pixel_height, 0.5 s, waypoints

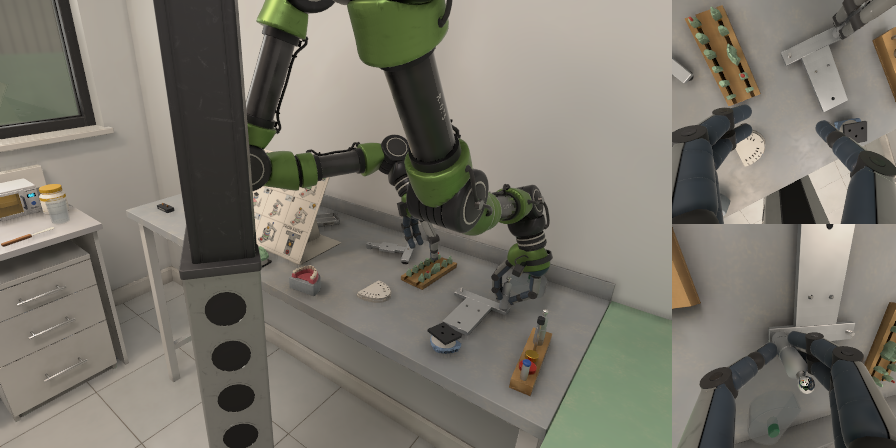R 412 589 889, -22 96 15, -80 -27 54, 11, tips 0 -15 145, 12 13 146, -12 13 147. L 215 488 944, 26 97 0, 31 -9 -94, 69, tips 0 44 145, 12 -43 147, -12 -43 147. Base. Camera 639, 0 41 91, 100 0 0

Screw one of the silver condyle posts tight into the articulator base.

R505295051499638500489t500508497i500494498m500492497 L423246151500500500501t500500500i500500499m500500499
